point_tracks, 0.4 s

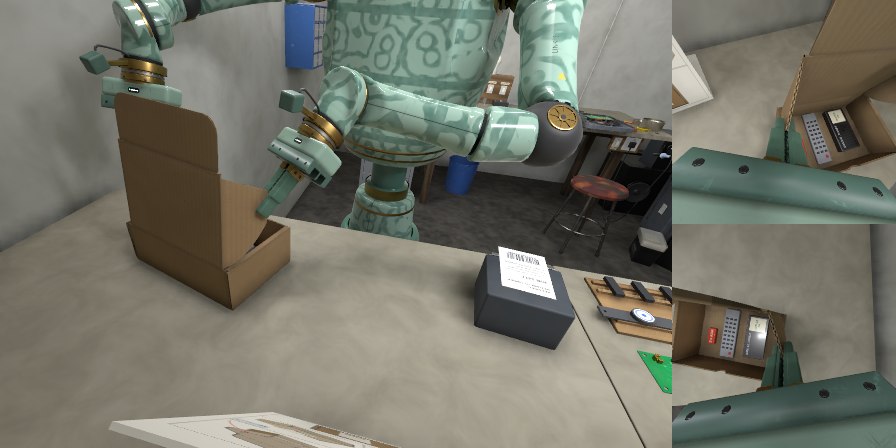R -337 -117 582, -15 96 24, -99 -16 2, 2. L -107 -26 498, -61 79 -5, -60 -42 68, 2. Base. Camera 414, 6 -85 -53
0: (142.3, 82.9, 0.554)
1: (147.5, 156.8, 0.582)
2: (134.9, 154.8, 0.583)
10: (312.3, 142.6, 0.504)
11: (259.7, 202.7, 0.505)
12: (266.6, 208.5, 0.490)
base: (0.000, 0.000, 0.000)

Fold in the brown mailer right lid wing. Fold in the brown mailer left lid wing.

0: (164.9, 89.0, 0.568)
1: (158.2, 160.0, 0.586)
2: (149.3, 157.3, 0.591)
10: (300.4, 143.9, 0.545)
11: (255.4, 202.6, 0.523)
12: (264.3, 206.8, 0.513)
base: (0.000, 0.000, 0.001)
